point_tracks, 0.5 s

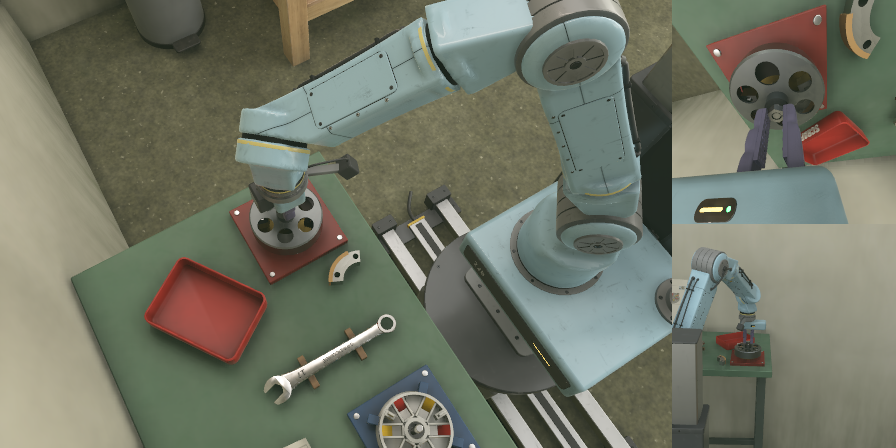R -72 -21 863, 0 40 92, 48 81 -35, 16. Camera 1692, 1 -39 -92
0: (279.1, 169.4, 0.753)
1: (280.7, 199.1, 0.870)
2: (291.7, 218.6, 0.857)

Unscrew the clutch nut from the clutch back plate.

0: (282.4, 164.7, 0.755)
1: (281.5, 204.1, 0.865)
2: (295.1, 204.6, 0.865)
